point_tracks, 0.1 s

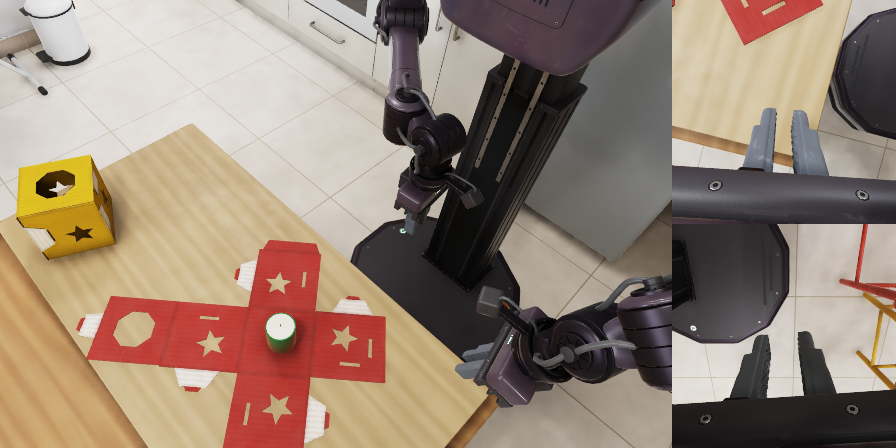R 150 -3 923, -4 61 79, -65 58 -49, 22. L 180 189 659, -37 36 86, 58 -63 51, 12. Base. Camera 1495, 5 -61 -79
0: (426.6, 177.8, 0.828)
1: (420.8, 215.1, 0.933)
2: (408.0, 228.1, 0.912)
10: (532.6, 351.8, 0.556)
11: (474.0, 354.2, 0.667)
12: (463.3, 372.8, 0.651)
base: (0.000, 0.000, 0.000)

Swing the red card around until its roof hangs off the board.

0: (415.2, 163.7, 0.805)
1: (411.5, 205.6, 0.907)
2: (396.7, 217.4, 0.887)
10: (532.6, 351.8, 0.556)
11: (473.9, 354.1, 0.667)
12: (463.2, 372.7, 0.651)
